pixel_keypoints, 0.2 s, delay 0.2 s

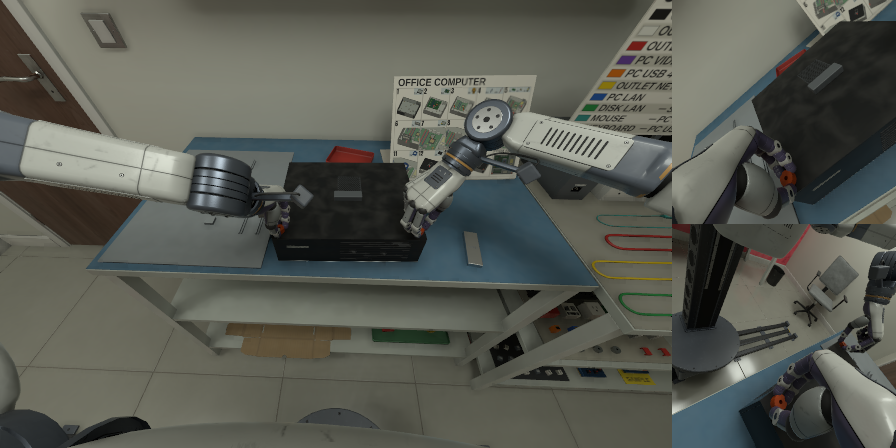R 181 8 531, 0 67 74, -88 35 -32, 11, tips 15 33 124, 23 60 125, 6 58 125, -10 43 56, -22 42 51. L -122 8 533, 1 67 74, -9 74 -67, 10, tips 13 -33 124, 24 -58 126, 6 -59 125, -10 -43 56, -22 -42 51. Base. Head 4 48. Camera 510, 0 -67 -74

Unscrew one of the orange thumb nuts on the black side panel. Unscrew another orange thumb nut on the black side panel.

R599440498581499502583510495t501514496i500493498m501494498r500500500l500500500 L432437498446506512440500489t505487496i498508497m500505498r500500500l500501501
